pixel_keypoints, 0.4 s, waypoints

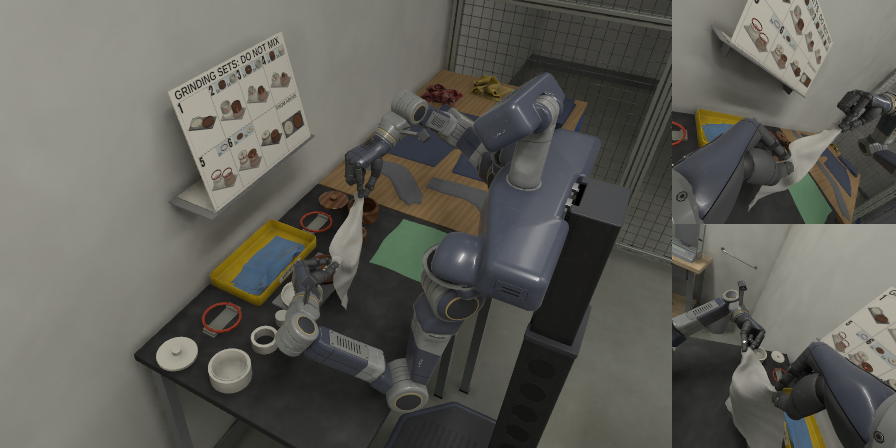R 58 -75 1352, -15 90 41, -84 11 -54, 0, tips 15 31 124, 18 46 124, 7 44 67, -10 42 60, -21 41 54. L -10 93 1298, 69 -28 67, 69 51 -51, 0, tips 15 -40 125, 16 -53 126, 6 -45 63, -10 -43 56, -22 -42 51. Base. Camera 1170, 1 -78 -63

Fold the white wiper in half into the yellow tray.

R534386517527454517521454519t501504499i500497499m500500500r500500500l500500499 L459570491496554502490547501t502487496i502513495m500500500r500500500l501501501 B500500500
